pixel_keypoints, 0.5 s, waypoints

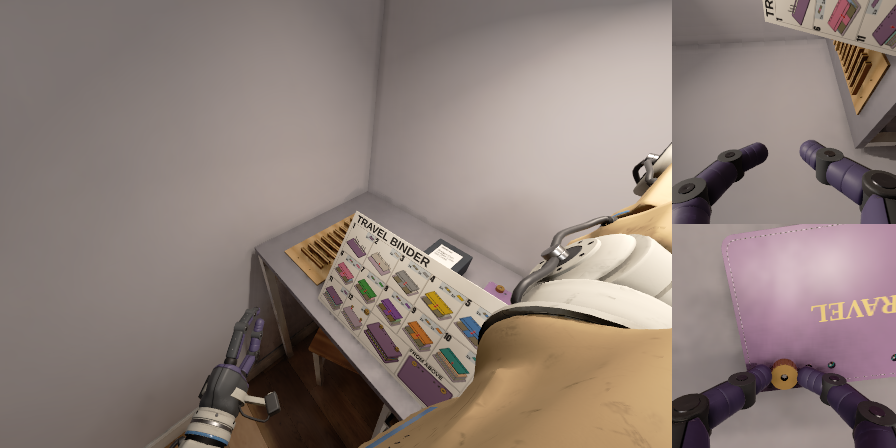R 566 243 660, 0 78 63, -53 -53 66, 18, tips 0 -17 146, 0 17 147. L -150 182 477, 14 -62 77, 0 78 63, 24, tips 0 20 146, 0 -20 146. Base. Head -40 39. Camera 671, 0 -78 -63

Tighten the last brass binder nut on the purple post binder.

R740595501718641509709631493t500524489i500466482 L390749500422652504418631496i500500500 B500500500 E501500
